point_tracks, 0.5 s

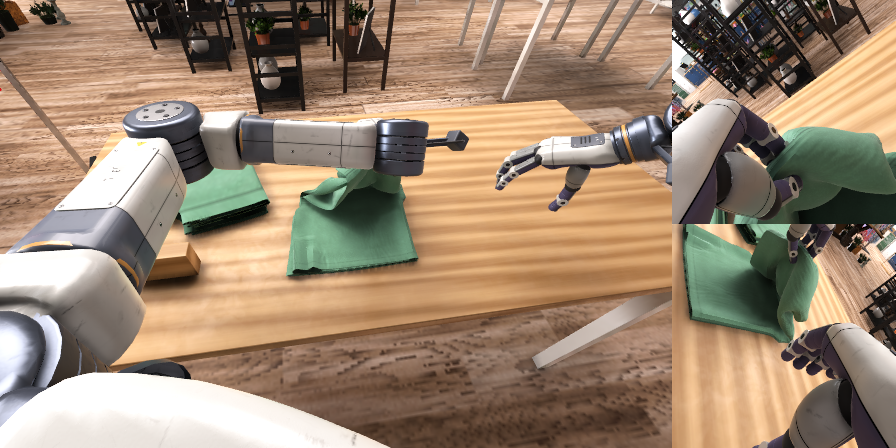R 360 -57 555, -12 58 80, -88 -44 19, 85, tips 15 -3 124, 21 97 125, 4 97 125, -12 97 121, -28 97 106. L 74 -135 622, -6 35 94, 16 93 -33, 4, tips 16 -38 123, 21 -57 125, 4 -57 125, -13 -52 122, -28 -53 109. Base. Head 22 50. Camera 541, 0 -64 -77
0: (577.4, 140.9, 0.458)
1: (555.8, 204.7, 0.545)
2: (499.9, 180.9, 0.564)
3: (0.015, -0.003, 0.124)
4: (0.021, 0.097, 0.125)
5: (0.004, 0.097, 0.125)
6: (-0.012, 0.097, 0.121)
7: (-0.028, 0.097, 0.106)
10: (382.0, 120.4, 0.510)
11: (371.4, 163.7, 0.618)
12: (369.1, 153.9, 0.626)
13: (0.016, -0.038, 0.123)
14: (0.021, -0.057, 0.125)
15: (0.004, -0.057, 0.125)
16: (-0.013, -0.052, 0.122)
17: (-0.028, -0.053, 0.109)
base: (0.000, 0.000, 0.000)
head: (0.383, 0.872)

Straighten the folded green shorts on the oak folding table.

3: (0.015, -0.003, 0.125)
6: (-0.012, 0.098, 0.121)
7: (-0.027, 0.097, 0.106)
10: (387.1, 122.1, 0.487)
11: (374.4, 164.4, 0.597)
12: (372.5, 155.8, 0.603)
13: (0.016, -0.049, 0.119)
14: (0.021, -0.049, 0.122)
15: (0.005, -0.055, 0.124)
16: (-0.013, -0.052, 0.121)
